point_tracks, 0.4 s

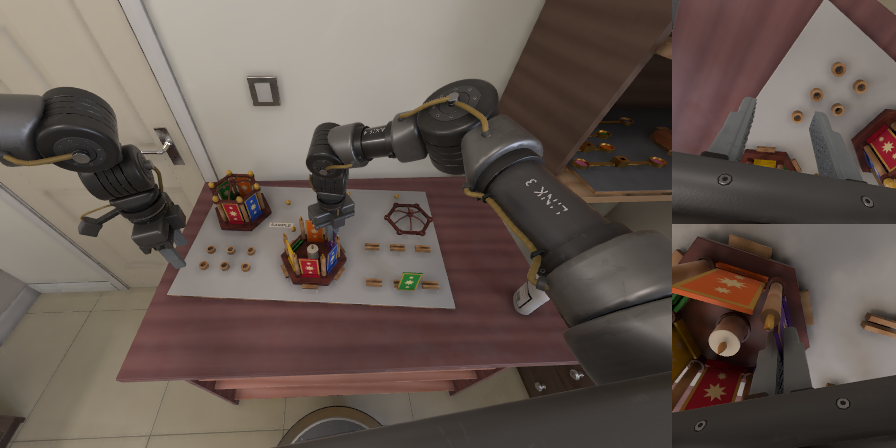R -11 31 736, 0 66 75, 89 -34 30, 3. L -334 59 558, 0 66 75, -33 -71 63, 50. Base. Camera 662, 0 -66 -75
0: (330.4, 203.3, 0.646)
1: (327.4, 235.3, 0.733)
2: (334.6, 232.4, 0.740)
10: (148.2, 211.3, 0.468)
11: (179.0, 238.4, 0.580)
12: (177.6, 263.8, 0.536)
base: (0.000, 0.000, 0.000)

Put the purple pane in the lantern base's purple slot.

0: (330.5, 203.4, 0.646)
1: (325.3, 236.2, 0.731)
2: (336.7, 231.7, 0.742)
10: (148.1, 211.3, 0.468)
11: (179.0, 238.4, 0.580)
12: (177.5, 263.8, 0.536)
